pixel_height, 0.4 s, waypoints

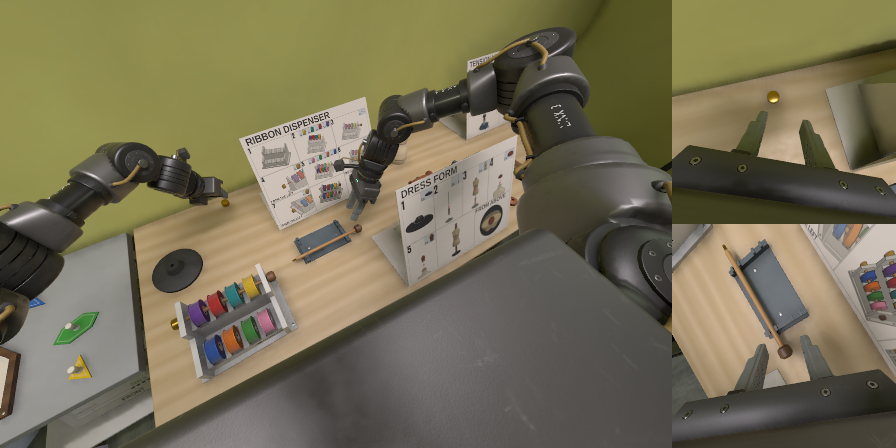R 50 573 440, -29 93 -23, -20 17 96, 44. L -371 557 487, -2 87 49, 100 -1 5, 44. Base. Camera 668, 0 83 56, 100 0 0

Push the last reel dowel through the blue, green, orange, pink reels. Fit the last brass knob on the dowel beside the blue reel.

R359218060491464494499 L220195054501483501500 B500500500
